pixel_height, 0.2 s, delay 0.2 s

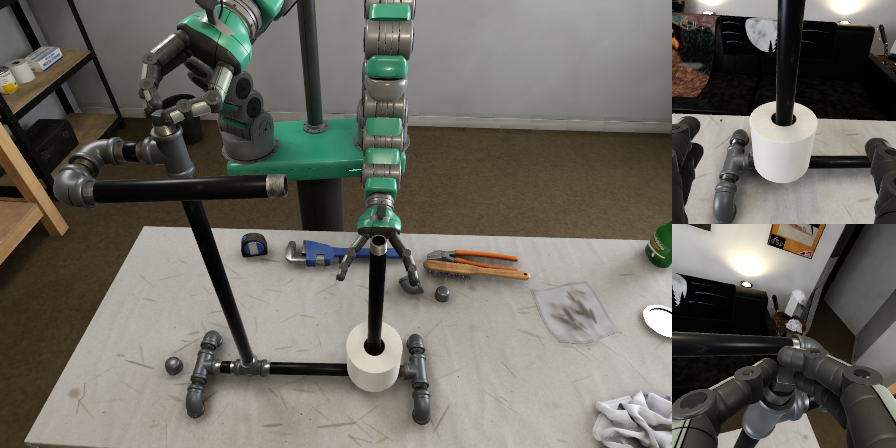R -216 254 469, -49 35 -80, -85 -38 36, 4, tips 0 -13 145, 12 3 143, -12 13 147. L 59 702 569, -9 38 -92, -100 0 10, 126, tips 0 75 146, 12 -74 147, -12 -74 147. Camera 925, -3 70 72, 100 4 0

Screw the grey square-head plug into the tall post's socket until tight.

R161108670500507501496t500503499i500499500m500496499 L376275223t500500500i500501500m500500500
